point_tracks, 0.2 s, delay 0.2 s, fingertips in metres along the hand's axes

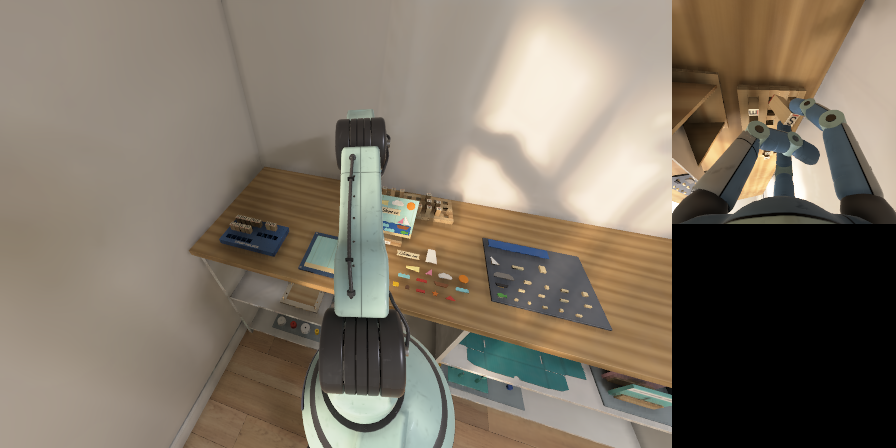R 146 -183 1025, 25 52 82, 53 -78 33, 26, tips 0 28 102, 16 7 150, -15 9 150. Base. Head -73 46. Camera 728, 0 -70 -72
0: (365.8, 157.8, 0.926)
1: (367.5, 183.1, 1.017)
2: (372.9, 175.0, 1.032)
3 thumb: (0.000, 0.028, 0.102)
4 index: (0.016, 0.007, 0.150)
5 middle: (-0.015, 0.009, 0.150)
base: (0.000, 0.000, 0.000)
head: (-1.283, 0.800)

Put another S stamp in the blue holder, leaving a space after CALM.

0: (344.0, 161.2, 0.903)
1: (342.5, 187.2, 0.992)
2: (342.2, 181.5, 1.010)
4 index: (0.011, 0.006, 0.149)
5 middle: (-0.011, 0.008, 0.149)
head: (-1.281, 0.800)
